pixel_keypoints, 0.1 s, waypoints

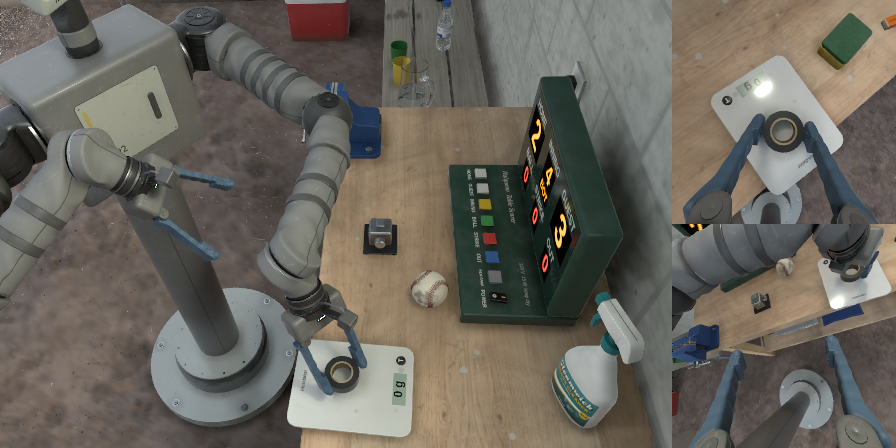R -211 -9 970, 67 36 65, -12 91 -39, 124. L 10 261 955, 33 82 46, -78 51 -36, 60. Camera 1843, -6 -64 -77

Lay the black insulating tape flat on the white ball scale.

R324451500390438500374547500 L481649506490740508518706503
